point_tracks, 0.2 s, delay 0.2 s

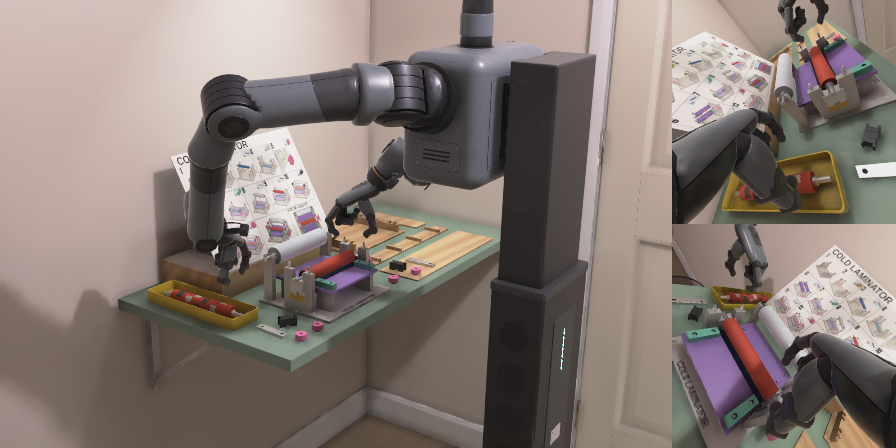R 36 24 2086, -2 95 31, -98 -7 16, 35, tips 17 11 114, 27 81 116, 6 43 75, -13 40 67. L -227 119 1933, 0 95 32, -26 31 -91, 32, tips 17 -13 112, 27 -78 111, 6 -44 75, -13 -40 67. Base. Camera 799, 0 -95 -31
0: (351.6, 184.3, 2.049)
1: (361.7, 234.0, 2.082)
2: (338.8, 232.2, 2.091)
3: (0.017, 0.011, 0.114)
4: (0.027, 0.081, 0.116)
5: (0.006, 0.043, 0.075)
6: (-0.013, 0.040, 0.067)
10: (229.7, 225.4, 1.895)
11: (227.3, 281.4, 1.910)
12: (236.1, 272.7, 1.957)
13: (0.017, -0.013, 0.112)
14: (0.027, -0.078, 0.111)
15: (0.006, -0.044, 0.075)
16: (-0.013, -0.040, 0.067)
base: (0.000, 0.000, 0.000)

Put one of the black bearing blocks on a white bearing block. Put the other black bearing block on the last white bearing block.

0: (376.7, 188.4, 2.115)
1: (382.1, 235.3, 2.156)
2: (366.4, 236.3, 2.144)
3: (0.018, 0.020, 0.107)
4: (0.027, 0.072, 0.108)
6: (-0.013, 0.040, 0.066)
10: (257.5, 240.5, 1.881)
11: (259.3, 295.4, 1.903)
12: (258.2, 288.0, 1.940)
13: (0.017, -0.022, 0.107)
14: (0.026, -0.069, 0.109)
15: (0.006, -0.043, 0.076)
